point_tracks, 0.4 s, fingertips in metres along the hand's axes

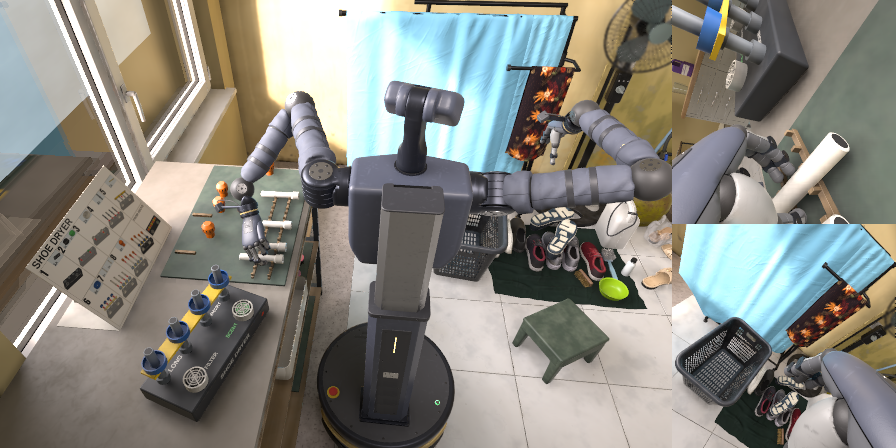R 681 -236 1452, 1 72 70, 11 -69 71, 96, tips 15 -12 123, 21 106 124, 4 106 125, -13 107 122, -28 104 102. L -231 101 1445, 42 68 60, 10 -69 71, 34, tips 15 -22 125, 23 -71 125, 6 -71 126, -10 -40 66, -21 -39 59. Base. Camera 1113, -1 -72 -70
0: (560.1, 116.4, 1.369)
1: (551.9, 160.1, 1.411)
2: (543.7, 139.2, 1.494)
3 thumb: (0.015, -0.012, 0.123)
4 index: (0.021, 0.106, 0.124)
5 middle: (0.004, 0.106, 0.125)
6 ring: (-0.013, 0.107, 0.122)
7 little: (-0.028, 0.104, 0.102)
10: (242.2, 229.5, 1.373)
11: (264.4, 248.6, 1.464)
12: (260.8, 261.1, 1.426)
13 thumb: (0.015, -0.022, 0.125)
14 index: (0.023, -0.071, 0.125)
15 middle: (0.006, -0.071, 0.126)
16 ring: (-0.010, -0.040, 0.066)
17 little: (-0.021, -0.039, 0.059)
base: (0.000, 0.000, 0.000)

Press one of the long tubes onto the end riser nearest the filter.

0: (560.2, 116.4, 1.369)
1: (552.0, 160.2, 1.411)
2: (543.8, 139.3, 1.494)
10: (242.5, 230.4, 1.375)
11: (263.9, 251.5, 1.460)
12: (261.5, 259.8, 1.435)
13 thumb: (0.015, -0.032, 0.125)
14 index: (0.023, -0.062, 0.125)
15 middle: (0.006, -0.063, 0.126)
17 little: (-0.021, -0.039, 0.060)
